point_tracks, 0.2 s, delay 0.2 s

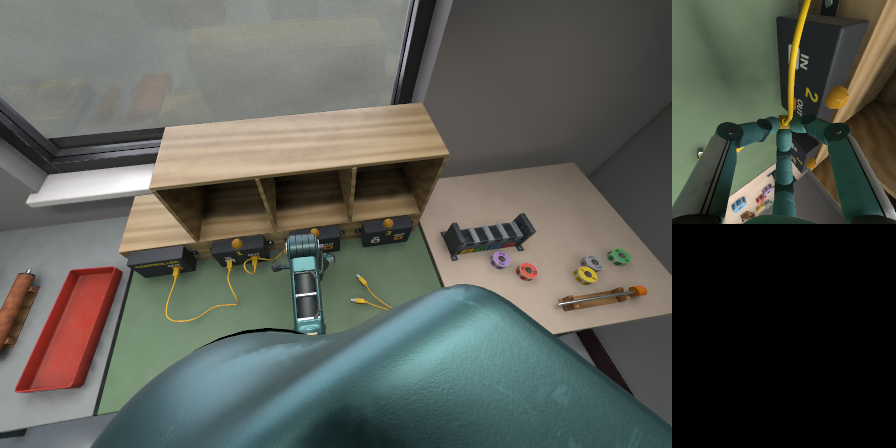R -42 100 834, 25 -8 96, 40 -90 -18, 6, tips 0 -14 152, 13 8 152, -4 2 149. Base. Head -43 57. Camera 863, 0 -54 -84
0: (307.2, 265.1, 0.718)
1: (319.3, 259.9, 0.836)
2: (322.7, 252.3, 0.831)
3: (0.000, -0.014, 0.152)
4: (0.013, 0.008, 0.152)
5: (-0.004, 0.002, 0.149)
base: (0.000, 0.000, 0.000)
head: (-0.757, 0.999)

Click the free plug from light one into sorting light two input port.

0: (311.8, 267.5, 0.691)
1: (309.6, 248.8, 0.804)
2: (311.9, 243.0, 0.798)
3: (0.000, 0.000, 0.144)
4: (-0.004, -0.006, 0.140)
5: (0.003, -0.002, 0.144)
